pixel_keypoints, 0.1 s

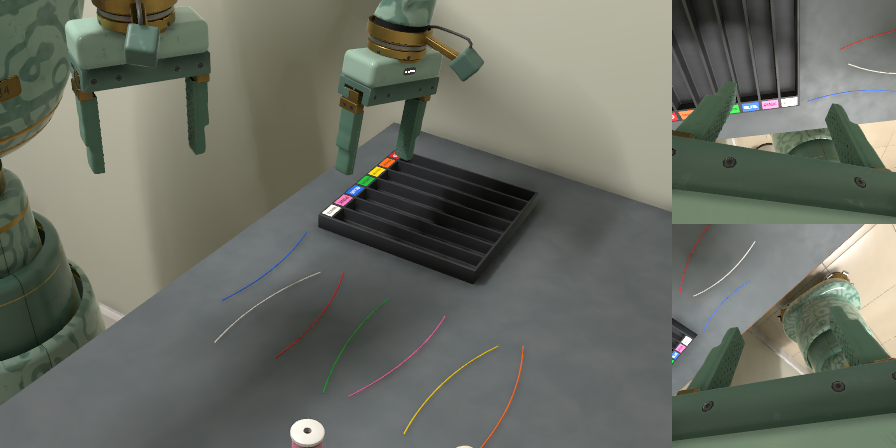R -172 -70 799, -5 83 55, -89 22 -40, 83. L 45 -78 990, -15 88 46, -72 22 -66, 87. Camera 579, 4 -83 -55

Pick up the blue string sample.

R315221517376395506272414525 L567236498509396495573387490
